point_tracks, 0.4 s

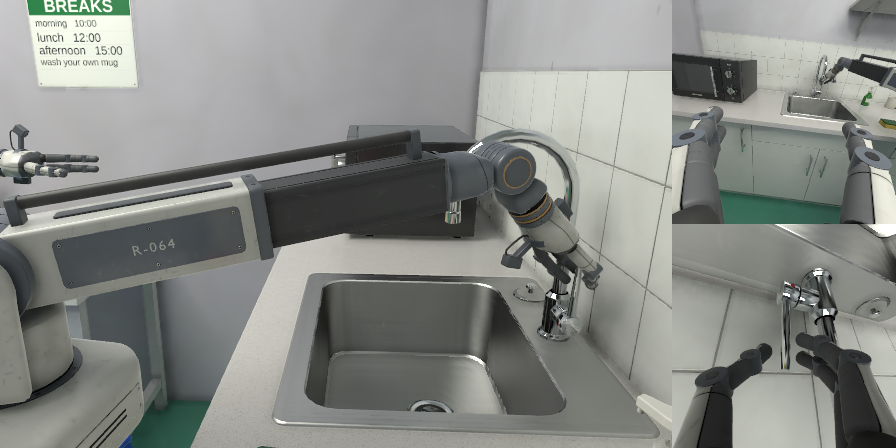R 381 81 824, 62 65 43, -36 -26 90, 26, tips 0 -22 145, 12 21 147, -12 21 147. L -556 -120 1125, 100 7 4, 2 23 -97, 126, tips 0 75 145, 12 -74 147, -12 -74 147. Camera 617, 1 -96 -28
0: (543.1, 225.1, 0.772)
1: (588.8, 279.8, 0.804)
2: (566.5, 269.8, 0.845)
3: (0.000, -0.022, 0.145)
4: (0.012, 0.021, 0.147)
5: (-0.012, 0.021, 0.147)
10: (18.9, 163.1, 1.121)
11: (59.1, 171.9, 1.054)
12: (90.6, 163.0, 1.196)
13: (0.000, 0.075, 0.145)
14: (0.012, -0.074, 0.147)
15: (-0.012, -0.074, 0.147)

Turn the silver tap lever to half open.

0: (544.3, 224.4, 0.773)
1: (590.0, 279.4, 0.804)
2: (567.1, 269.1, 0.846)
3: (0.000, -0.023, 0.146)
10: (18.8, 163.1, 1.121)
11: (59.1, 172.0, 1.054)
12: (90.5, 163.0, 1.196)
